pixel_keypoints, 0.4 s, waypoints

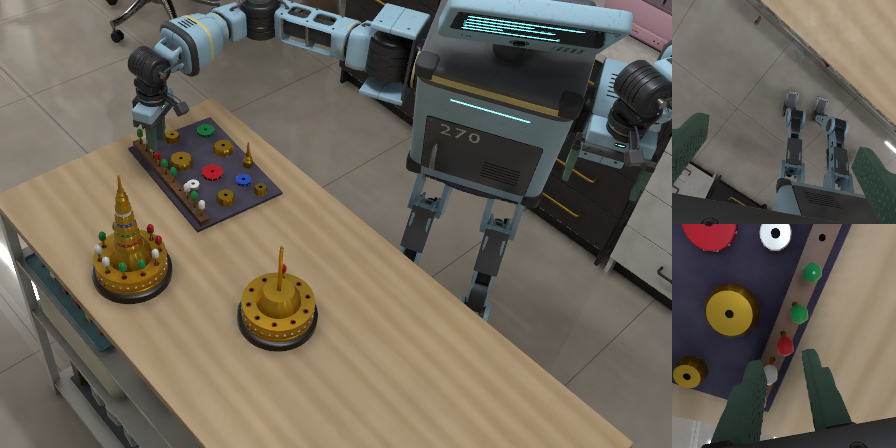R -424 -198 1867, -9 69 72, -31 66 -68, 29. L 475 -74 1418, -9 69 72, -94 -30 17, 110. Base. Camera 1356, 9 -69 -72

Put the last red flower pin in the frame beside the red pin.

R318336517327386516317404516 L785360500
